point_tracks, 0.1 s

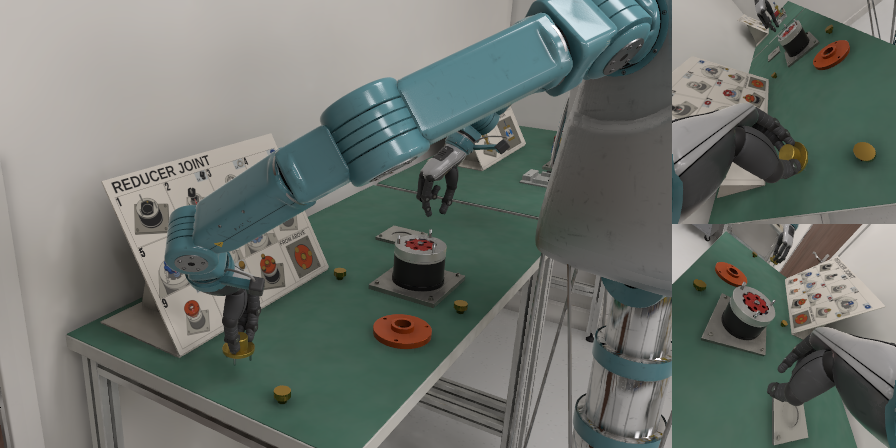R 215 -32 1460, -3 93 35, -88 15 -45, 10, tips 16 29 124, 15 65 126, 7 43 74. L -143 169 1008, -3 93 36, -25 34 -91, 21, tips 15 -27 124, 24 -62 126, 6 -64 125. Base. Camera 589, 3 -93 -36
0: (439.3, 154.2, 1.417)
1: (440.5, 207.3, 1.467)
2: (429.0, 209.3, 1.453)
3: (0.016, 0.029, 0.124)
4: (0.015, 0.065, 0.126)
5: (0.007, 0.043, 0.074)
10: (237.1, 262.8, 0.965)
11: (233.5, 343.4, 0.989)
12: (243.8, 330.0, 1.026)
13: (0.015, -0.027, 0.124)
14: (0.024, -0.062, 0.126)
15: (0.006, -0.064, 0.125)
base: (0.000, 0.000, 0.000)

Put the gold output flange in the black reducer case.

0: (439.3, 154.2, 1.417)
1: (440.6, 207.4, 1.467)
2: (429.0, 209.3, 1.453)
3: (0.016, 0.028, 0.124)
4: (0.015, 0.065, 0.125)
10: (236.7, 261.5, 0.964)
11: (235.3, 339.6, 0.995)
12: (241.7, 331.2, 1.018)
13: (0.016, -0.042, 0.120)
14: (0.023, -0.054, 0.123)
15: (0.006, -0.057, 0.122)
